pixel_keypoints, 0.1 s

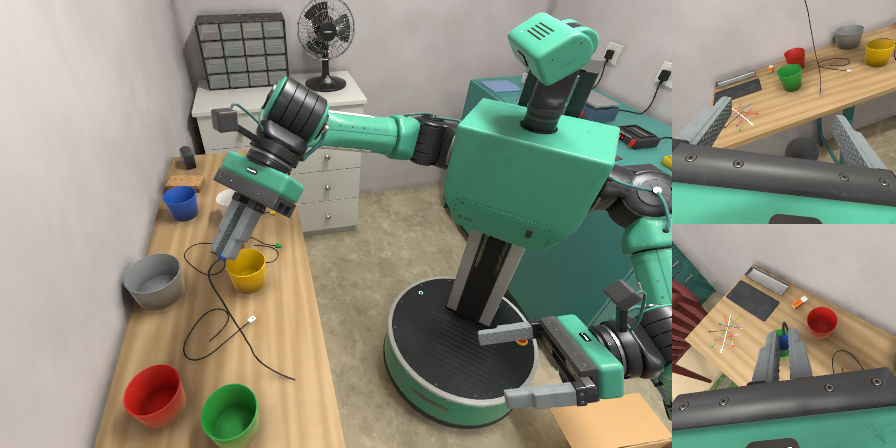R -148 31 496, -45 89 -4, -81 -38 44, 11. L 219 187 491, -96 20 17, 11 -31 95, 110. Camera 693, 0 -76 -65

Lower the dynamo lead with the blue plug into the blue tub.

R429400479393523481383514472 L758688500
